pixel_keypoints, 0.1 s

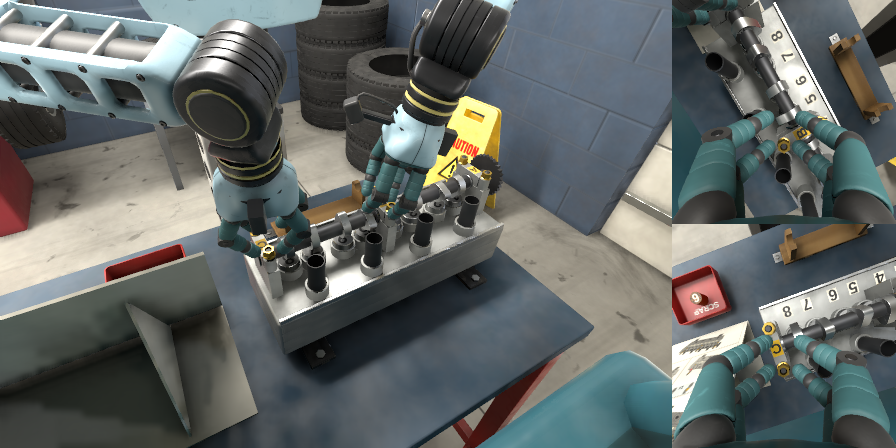R -85 13 460, -5 52 85, 99 -11 12, 21, tips 19 -19 131, 19 18 131, -19 17 131, -19 -17 131. L 62 -34 513, -29 71 64, 3 -67 75, 21, tips 19 19 131, 19 -18 131, -19 -17 131, -19 17 131. Base. Camera 509, 0 -75 -66

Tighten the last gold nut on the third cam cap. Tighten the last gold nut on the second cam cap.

R419417493412515490448506498t500500500i500502500m500501500r500499500 L581341497542445496547475488i500499500m500499500r500501500 B500500500
